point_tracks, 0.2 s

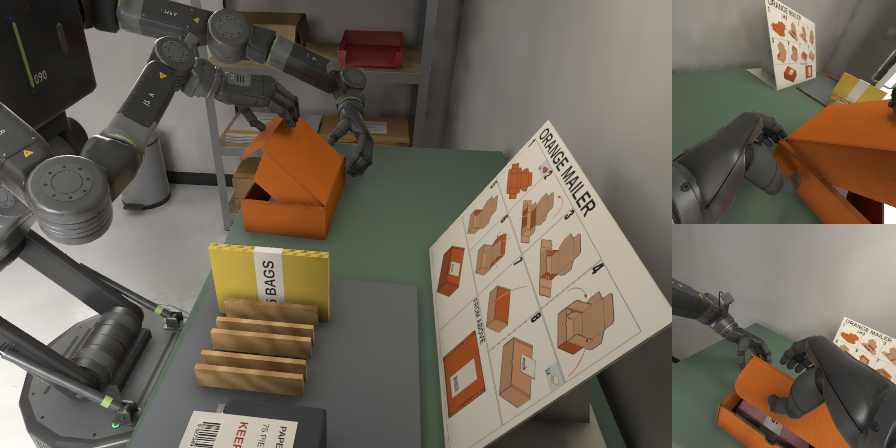R -119 -206 965, 35 55 76, 93 -29 -22, 51, tips 15 14 124, 21 80 125, 4 80 125, -12 81 122, -27 83 109. L 2 -140 1081, -53 83 -18, -76 -37 54, 59, tips 15 -10 125, 21 -84 125, 4 -84 125, -13 -85 121, -28 -87 109. Base. Camera 1370, 1 -83 -56
0: (245.0, 71.3, 0.873)
1: (258.5, 124.8, 0.972)
2: (291.0, 112.6, 0.957)
3: (0.015, 0.014, 0.124)
4: (0.021, 0.080, 0.125)
5: (0.004, 0.080, 0.125)
6: (-0.012, 0.081, 0.122)
7: (-0.027, 0.083, 0.109)
10: (364.3, 117.3, 1.103)
11: (322.6, 154.5, 1.103)
12: (349.8, 165.4, 1.060)
13: (0.015, -0.010, 0.125)
14: (0.021, -0.084, 0.125)
15: (0.004, -0.084, 0.125)
16: (-0.013, -0.085, 0.121)
17: (-0.028, -0.087, 0.109)
base: (0.000, 0.000, 0.000)

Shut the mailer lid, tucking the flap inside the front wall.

0: (246.5, 75.3, 0.893)
1: (262.8, 131.3, 0.983)
2: (294.4, 118.6, 0.962)
3: (0.015, 0.013, 0.124)
4: (0.021, 0.081, 0.125)
10: (364.3, 117.3, 1.103)
11: (322.6, 154.5, 1.103)
12: (349.9, 165.5, 1.060)
16: (-0.013, -0.084, 0.121)
17: (-0.028, -0.086, 0.109)
